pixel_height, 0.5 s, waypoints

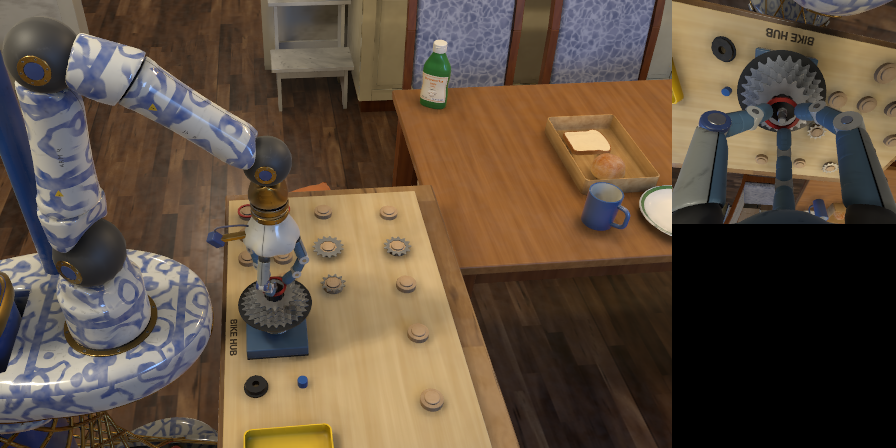R -93 840 811, 0 100 0, 25 0 97, 28, tips 0 -23 146, 19 11 146, -18 11 145. Base. Camera 995, 1 66 75, 100 -1 0

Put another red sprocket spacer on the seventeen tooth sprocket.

R274283143500500500485t500507497i491495496m510494495 B500500500
